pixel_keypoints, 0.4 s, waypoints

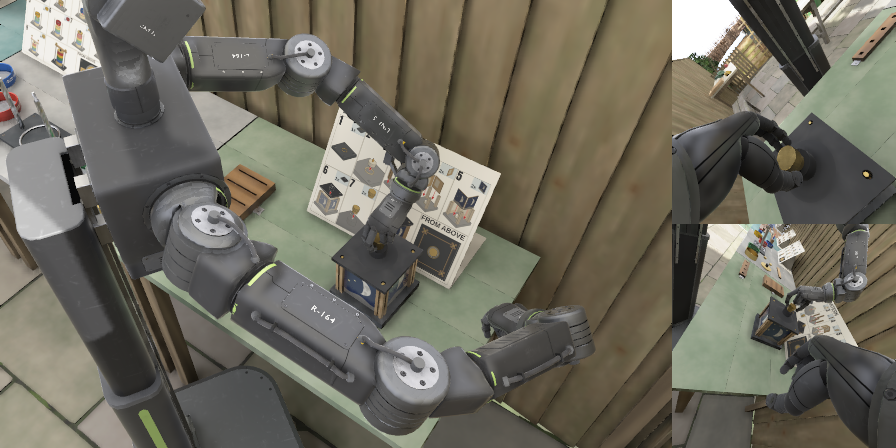R 278 208 1092, -1 64 77, -44 -69 57, 18, tips 12 17 105, 13 61 105, 5 36 62, -8 33 55, -18 33 50. L 91 30 1322, -1 64 77, 71 -54 46, 35, tips 12 -15 104, 20 -63 106, 4 -63 105, -8 -34 50, -18 -34 45. Base. Camera 2020, 1 -65 -76

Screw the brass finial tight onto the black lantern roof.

R672620500662686502652664499t500500500i500500500m500500500l500500500 L545463500538503505544537495t500500500i500499500m501500500r500500503l501502504 B500500500
